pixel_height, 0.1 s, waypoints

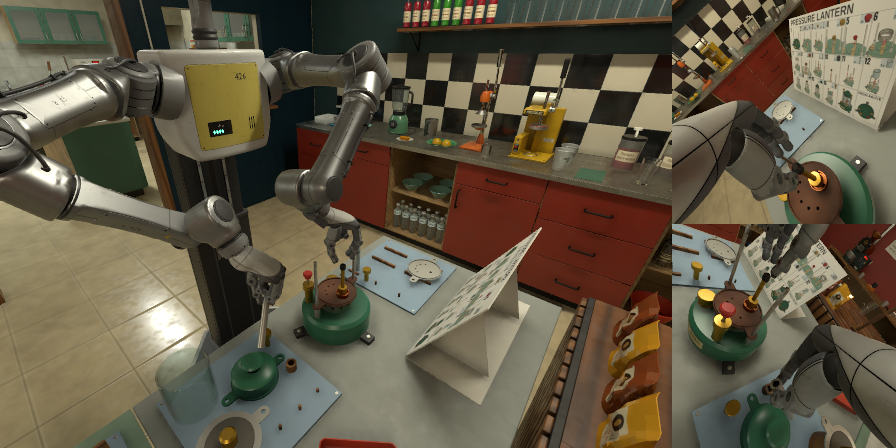R -161 513 564, -8 100 -4, 99 7 -13, 4, tips 16 34 135, 18 59 136, 7 49 68, -11 47 60. L 17 461 669, 0 100 0, -83 0 -55, 29, tips 15 -27 134, 26 -73 135, 7 -73 135, -11 -44 71. Base. Camera 700, 0 48 88, 100 0 0

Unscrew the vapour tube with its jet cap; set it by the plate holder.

R265298191506501499496t500511497i501488496m500500500r500500500 L342255239500499500499t500500500i500500500m499500500r500500500 B500500500
